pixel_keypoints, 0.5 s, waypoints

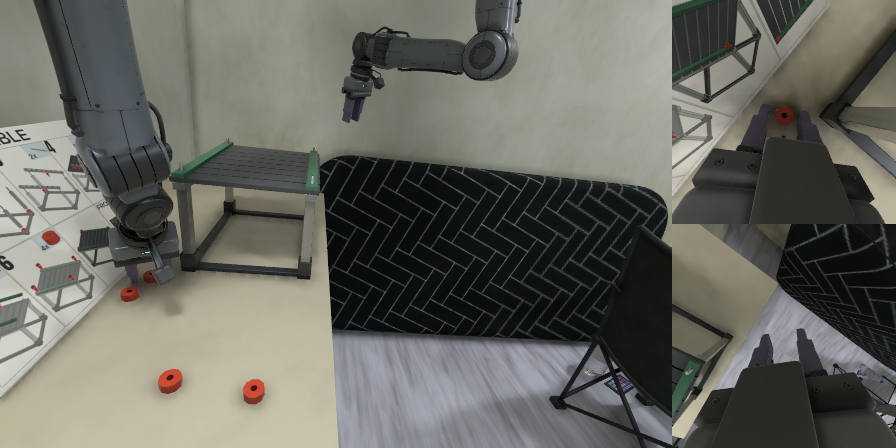R 51 -356 1008, -19 79 58, 67 -32 67, 36. L -358 92 582, -36 61 71, 83 -14 54, 42. Base. Camera 381, 12 -91 -40

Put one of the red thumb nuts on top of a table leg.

R523283499509341499519339499 L309517502327567492302575511 B500500500
